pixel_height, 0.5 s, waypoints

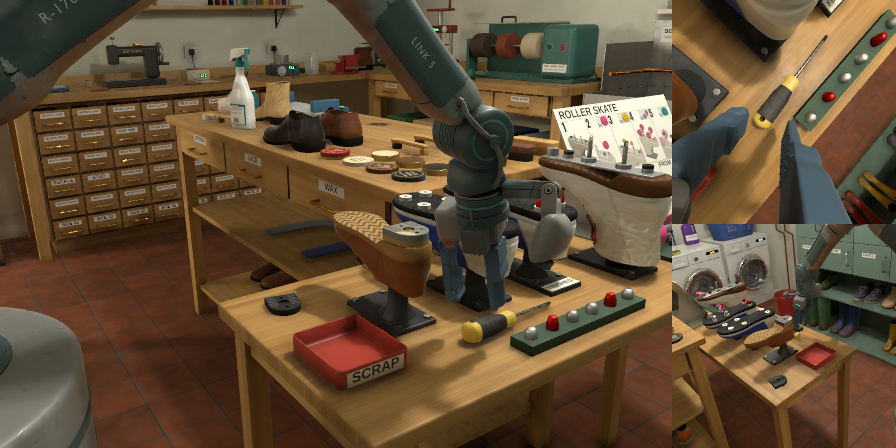R 211 368 785, 19 97 16, 84 -8 -53, 44. Camera 447, -1 31 95, 100 3 0

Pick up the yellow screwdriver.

R499305057516543503500
